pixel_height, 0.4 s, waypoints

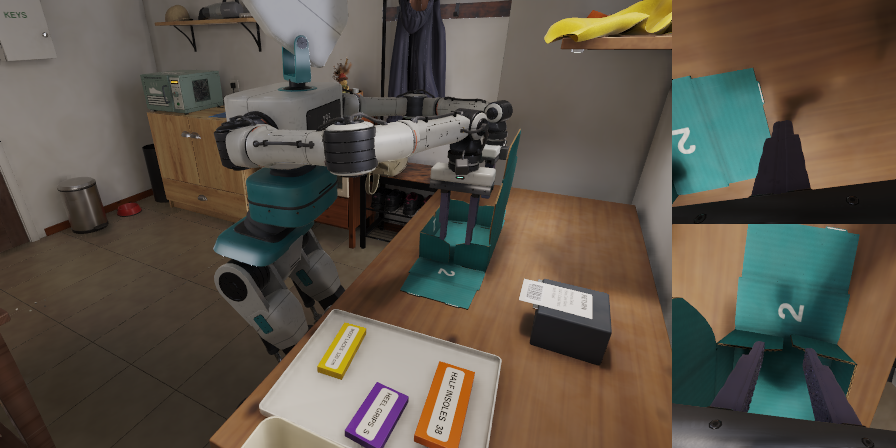R 270 438 818, 1 100 -1, -88 1 48, 47. L 470 482 1179, 0 100 0, 54 0 84, 0. Base. Camera 519, -1 44 90, 100 2 0

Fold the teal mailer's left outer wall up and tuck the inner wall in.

R453240067501500501502 L485201011500500500500
